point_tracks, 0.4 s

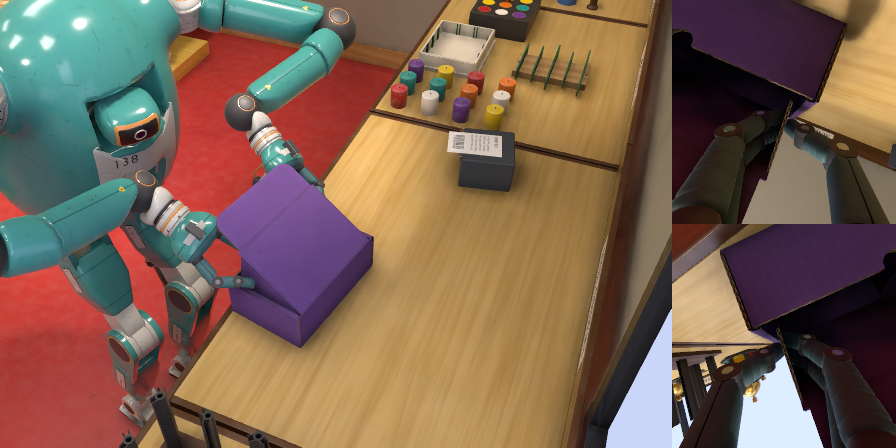R -144 91 1125, 78 62 7, 57 -76 30, 0, tips 0 -7 145, 12 6 147, -12 11 146. L -32 -30 1248, 62 78 -12, 50 -28 82, 0, tips 0 8 144, 12 -5 146, -12 -10 146. Base. Camera 933, -1 -73 -68
0: (192.1, 233.0, 1.117)
1: (245.5, 281.6, 1.122)
2: (252.8, 272.2, 1.128)
3: (0.000, -0.007, 0.145)
4: (0.012, 0.006, 0.147)
5: (-0.012, 0.011, 0.146)
10: (278.8, 157.3, 1.262)
11: (320.7, 205.3, 1.256)
12: (315.1, 208.1, 1.240)
13: (0.000, 0.008, 0.144)
14: (0.012, -0.005, 0.146)
15: (-0.012, -0.010, 0.146)
base: (0.000, 0.000, 0.000)

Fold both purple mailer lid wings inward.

0: (192.5, 235.7, 1.122)
1: (245.4, 284.3, 1.125)
2: (252.7, 275.0, 1.131)
3: (0.000, 0.007, 0.137)
4: (0.012, -0.004, 0.142)
5: (-0.012, -0.005, 0.139)
10: (278.5, 160.5, 1.267)
11: (321.4, 207.2, 1.261)
12: (315.9, 210.1, 1.245)
13: (0.000, -0.004, 0.138)
14: (0.012, 0.002, 0.142)
15: (-0.012, 0.007, 0.139)
